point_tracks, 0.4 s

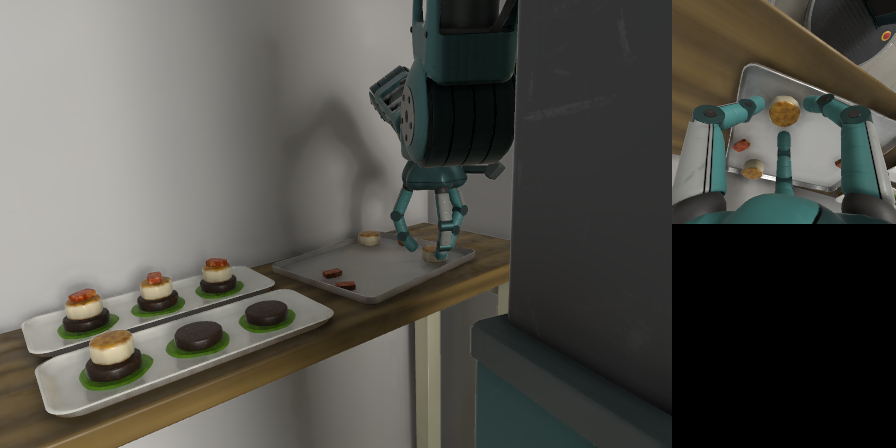R 156 32 777, 5 97 24, -81 18 -55, 52, tips 0 -34 153, 30 17 153, -30 17 153. Base. Camera 255, -5 -97 -24
0: (432.5, 167.9, 0.748)
1: (448.4, 238.3, 0.797)
2: (416.7, 247.5, 0.757)
3: (0.000, -0.034, 0.153)
4: (0.030, 0.017, 0.153)
5: (-0.030, 0.017, 0.153)
base: (0.000, 0.000, 0.000)

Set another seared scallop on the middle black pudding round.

0: (432.6, 173.1, 0.750)
1: (448.4, 243.0, 0.799)
2: (416.8, 252.5, 0.759)
3: (0.000, -0.035, 0.153)
4: (0.030, 0.018, 0.153)
5: (-0.029, 0.017, 0.152)
